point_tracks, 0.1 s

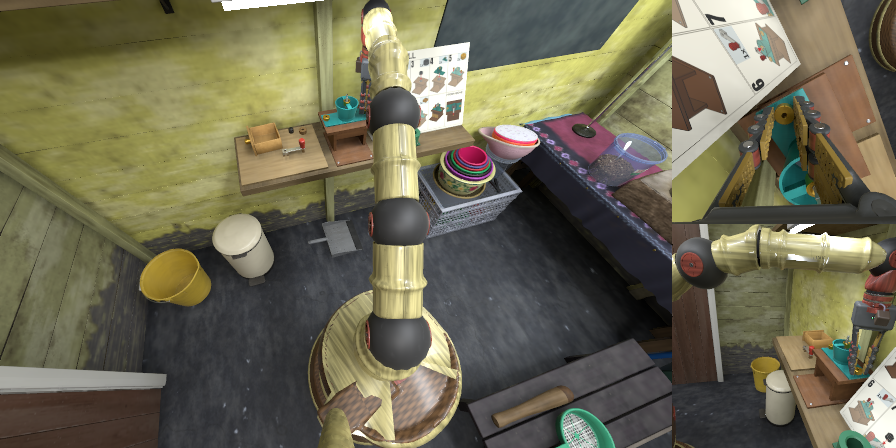R 113 -447 952, 0 53 85, -18 84 -52, 25. Base. Camera 1485, 0 -54 -84
0: (368.4, 72.8, 0.850)
1: (365.5, 102.1, 0.964)
2: (364.1, 109.0, 0.941)
base: (0.000, 0.000, 0.000)

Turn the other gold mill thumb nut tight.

0: (368.4, 72.7, 0.851)
1: (362.4, 101.1, 0.967)
2: (366.9, 110.1, 0.937)
